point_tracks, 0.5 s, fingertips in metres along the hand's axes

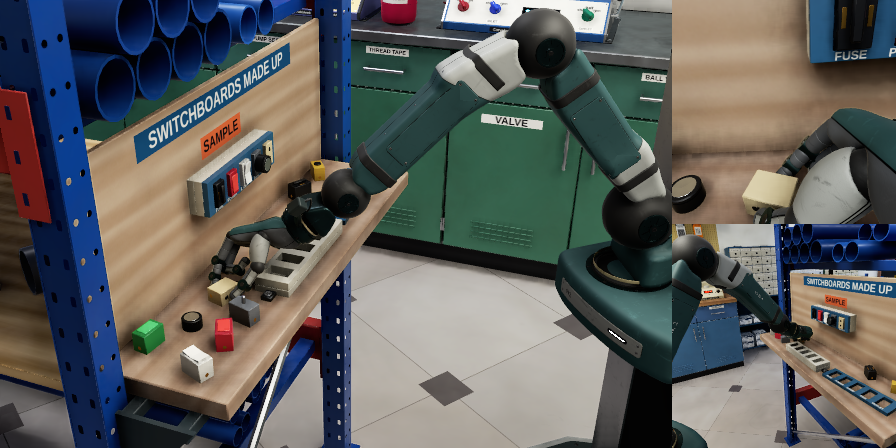R -171 98 1266, -44 88 -17, -78 -28 55, 15, tips 15 25 124, 15 67 125, 7 44 69. Base. Camera 1551, -1 -89 -47
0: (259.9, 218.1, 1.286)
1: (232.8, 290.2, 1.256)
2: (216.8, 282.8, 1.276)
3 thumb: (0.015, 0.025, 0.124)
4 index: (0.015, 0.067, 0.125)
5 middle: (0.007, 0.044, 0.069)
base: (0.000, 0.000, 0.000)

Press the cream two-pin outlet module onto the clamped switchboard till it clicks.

0: (255.9, 217.6, 1.282)
1: (229.4, 290.2, 1.261)
2: (219.9, 286.2, 1.272)
3 thumb: (0.014, 0.029, 0.123)
4 index: (0.016, 0.064, 0.126)
